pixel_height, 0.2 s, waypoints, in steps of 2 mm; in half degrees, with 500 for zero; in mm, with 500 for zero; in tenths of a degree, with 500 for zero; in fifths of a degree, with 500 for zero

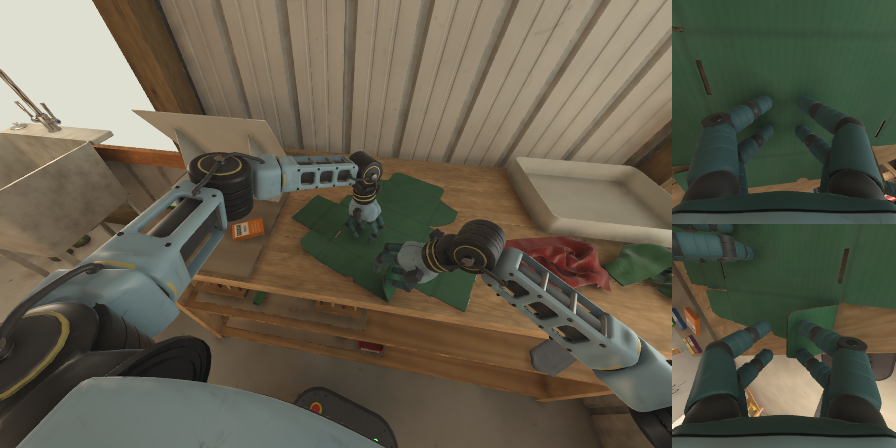R 124 473 280, -45 84 31, 69 54 -48, 26, tips 18 -21 131, 19 21 131, -19 21 131, -19 -21 131. L 88 526 437, 10 99 -7, 82 -12 -56, 25, tips 19 21 131, 19 -20 131, -19 -20 131, -19 21 131. Base. Head 22 48. Camera 1396, 0 74 67, 100 0 0

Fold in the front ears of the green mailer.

R375267451500500500499t500500500i500500500m500499500r500500500 L364234430499500498506i500494502m500496502r500500500 B500500500 E499500
